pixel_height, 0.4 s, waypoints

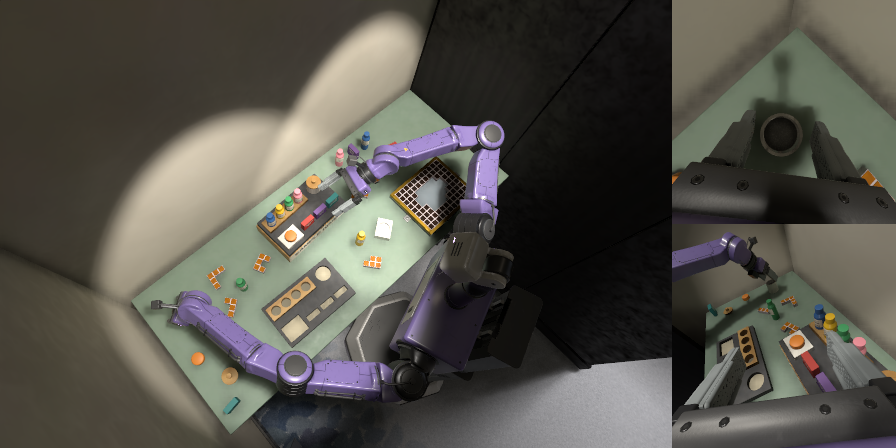R 37 1185 553, -79 45 -43, -42 11 90, 94. L -441 1371 242, -51 85 11, 22 1 97, 64. Base. Camera 1444, 4 93 37, 100 -5 0

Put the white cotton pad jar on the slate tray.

R329198260 L178311044500500500495 B500500500
